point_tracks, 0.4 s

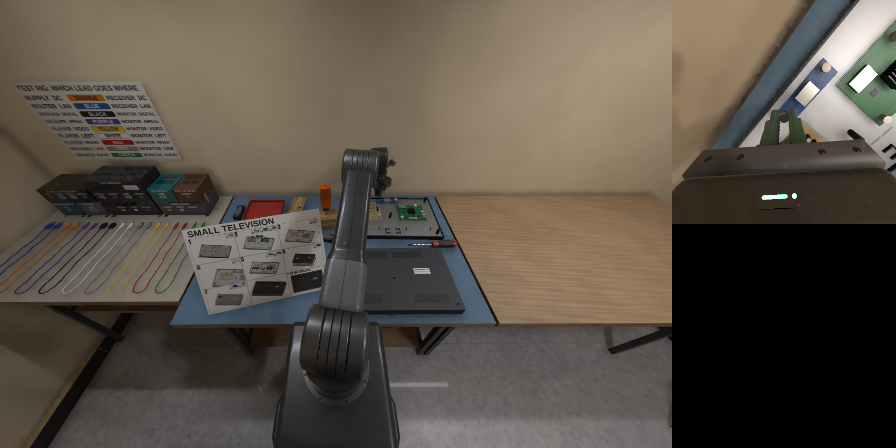R 215 -149 1129, 13 61 78, 69 51 -51, 12. Base. Head 0 45. Camera 757, 0 -71 -71
0: (378.2, 174.9, 1.035)
1: (375.2, 192.0, 1.137)
2: (380.2, 194.9, 1.121)
base: (0.000, 0.000, 0.000)
head: (0.001, 0.785)

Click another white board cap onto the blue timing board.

0: (378.2, 178.2, 1.046)
1: (375.9, 195.4, 1.145)
2: (379.0, 197.2, 1.135)
